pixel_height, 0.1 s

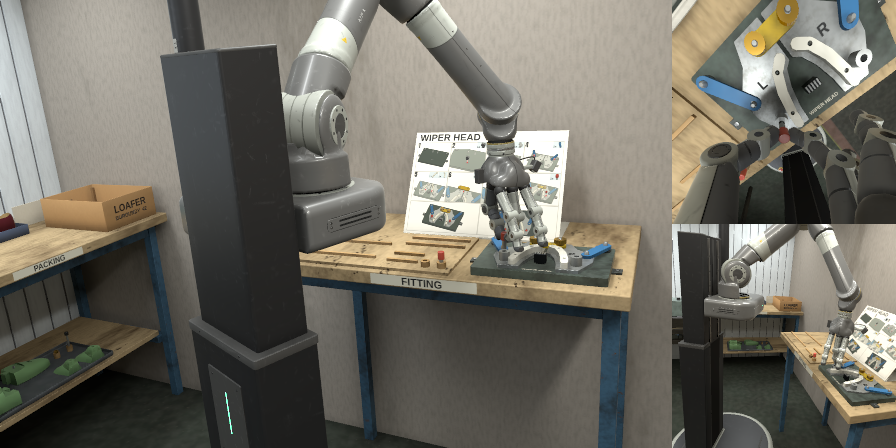R 344 429 1328, 2 100 -5, 33 -5 -94, 8, tips 0 -17 175, 30 95 176, 0 14 178, -30 95 176. Base. Camera 523, -2 27 96, 100 9 0

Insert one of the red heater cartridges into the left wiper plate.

R503231093495501496492t500529483i500500500m500453469r500500500 B500500500
